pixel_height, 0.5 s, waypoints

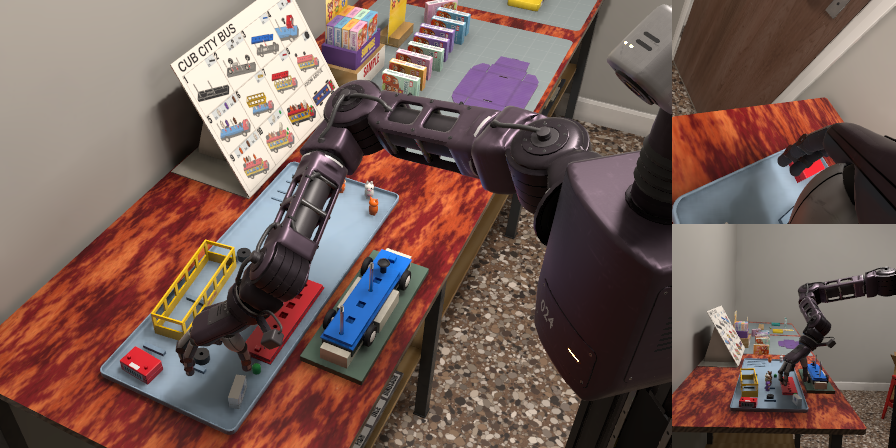R -167 893 710, 0 100 -1, -100 0 -1, 68, tips 13 -1 105, 20 79 106, 5 80 105, -8 33 55, -18 33 50. Base. Camera 987, 0 66 75, 100 0 0

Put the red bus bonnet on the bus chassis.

R136348055501566500499t500500500i500500500m500500500r500500500l500499499
